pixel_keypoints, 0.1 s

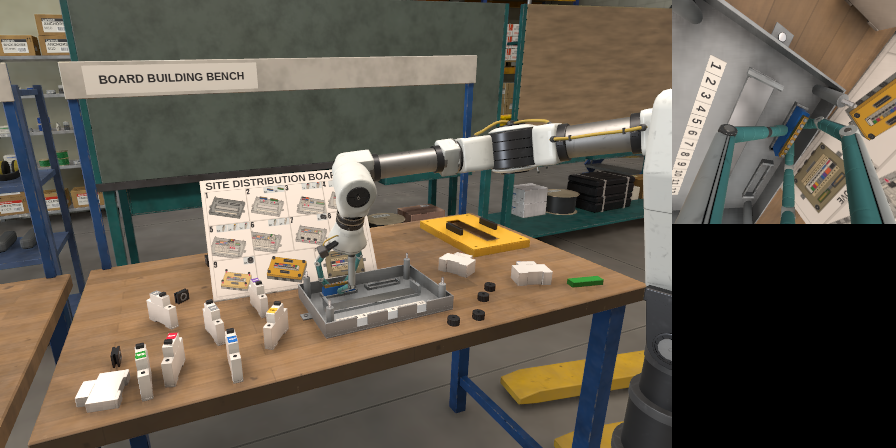R 10 161 1074, -9 80 59, -32 -58 75, 24, tips 0 1 193, 19 19 201, -17 20 201. Base. Camera 497, -3 -95 -30

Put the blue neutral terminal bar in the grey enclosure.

R508539500506604503501589498t500526488i489472493m510473493 B500500500
